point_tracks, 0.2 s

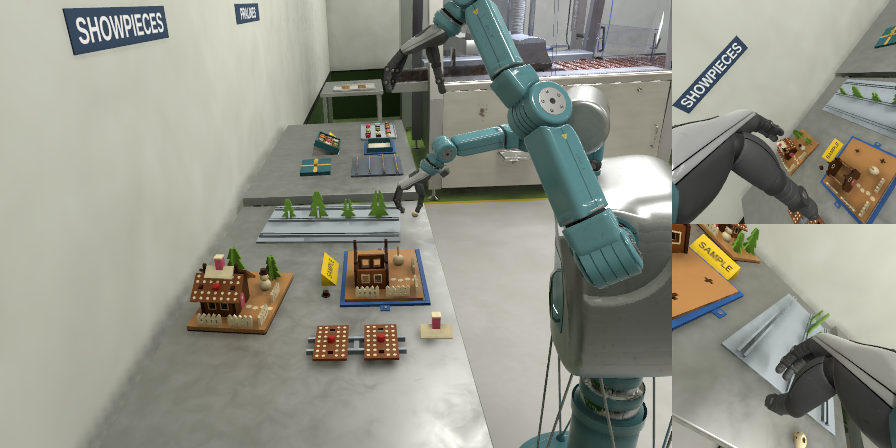R 243 -50 1724, 5 92 39, -99 -1 14, 33, tips 15 23 125, 24 71 125, 6 71 125. L 180 -309 1181, 0 91 41, 95 13 -29, 96, tips 15 12 123, 21 -106 124, 4 -106 125. Base. Camera 711, -6 -92 -39
0: (409.2, 172.8, 1.678)
1: (417.0, 207.7, 1.720)
2: (400.8, 207.6, 1.728)
3: (0.015, 0.023, 0.125)
4: (0.024, 0.071, 0.125)
5: (0.006, 0.071, 0.125)
10: (418.2, 29.5, 1.132)
11: (440.8, 87.5, 1.164)
12: (389.7, 84.8, 1.197)
13: (0.015, 0.012, 0.123)
14: (0.021, -0.106, 0.124)
15: (0.004, -0.106, 0.125)
base: (0.000, 0.000, 0.000)

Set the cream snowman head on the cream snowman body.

0: (411.6, 171.2, 1.731)
1: (419.5, 205.0, 1.773)
2: (403.3, 204.9, 1.782)
3: (0.015, 0.022, 0.125)
5: (0.006, 0.072, 0.125)
10: (418.3, 29.5, 1.132)
11: (440.8, 87.5, 1.164)
12: (389.7, 84.8, 1.197)
